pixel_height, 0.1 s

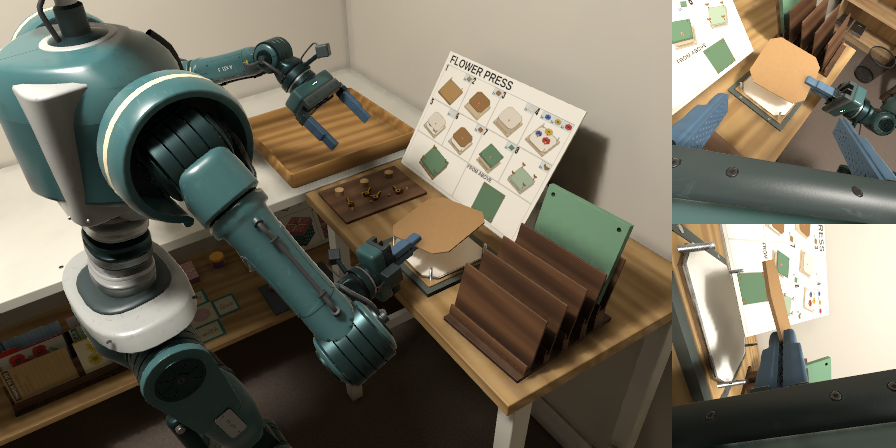R 90 705 875, 75 -10 65, -15 -99 2, 2. L -22 535 1033, 66 62 -43, -55 1 -84, 110. Base. Camera 793, -5 60 80, 100 9 0

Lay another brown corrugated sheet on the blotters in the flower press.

R410242068503518514498 L347128258
